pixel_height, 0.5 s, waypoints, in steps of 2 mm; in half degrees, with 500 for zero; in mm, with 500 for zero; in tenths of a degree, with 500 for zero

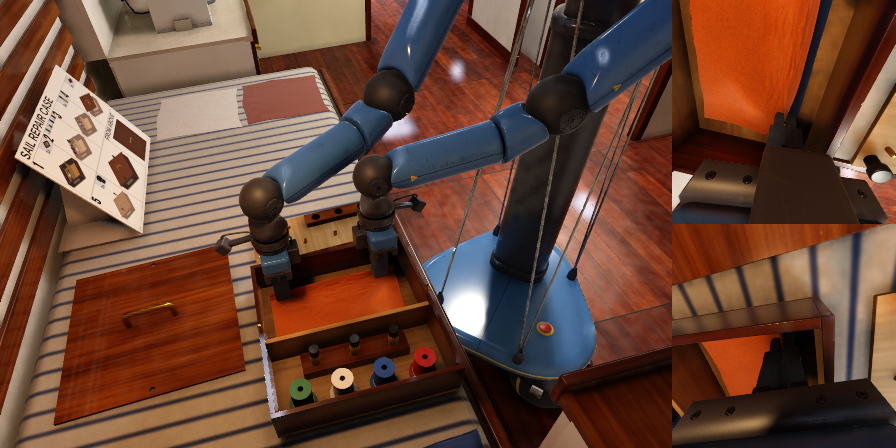R -154 725 555, 2 99 -11, -24 11 96, 4. L 41 724 602, 3 99 -10, -24 11 97, 2. Base. Camera 1484, -5 70 71, 100 7 0

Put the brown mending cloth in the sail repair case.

R281289382500500500510 L378266382500500500512 B500500500
